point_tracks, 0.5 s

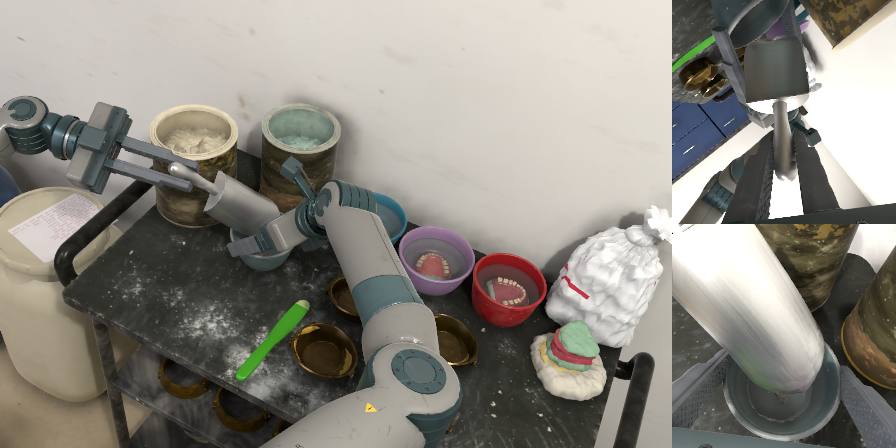R -123 16 1247, -53 14 84, 73 -42 53, 110. L -226 -74 1113, 95 30 -5, 30 -92 26, 21. Camera 961, 10 -70 -70
0: (297.0, 222.0, 1.147)
1: (231.8, 249.3, 1.213)
2: (291.9, 216.3, 1.282)
10: (111.7, 151.0, 1.119)
11: (190.8, 162.2, 1.118)
12: (181.2, 186.6, 1.108)

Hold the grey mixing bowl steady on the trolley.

0: (296.9, 222.1, 1.147)
1: (227.3, 251.7, 1.208)
2: (295.7, 214.2, 1.287)
10: (106.0, 142.4, 1.115)
11: (178.9, 164.3, 1.099)
12: (173.9, 176.8, 1.099)
